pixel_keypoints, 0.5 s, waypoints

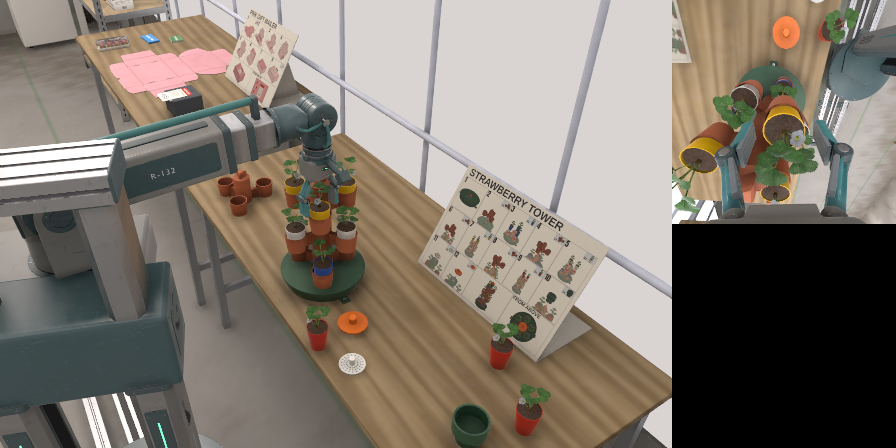R -38 -43 1328, 1 80 59, -77 38 -50, 70. Base. Camera 1729, -2 -81 -59

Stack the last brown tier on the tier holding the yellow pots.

R480380482499439485465462481 B500500500
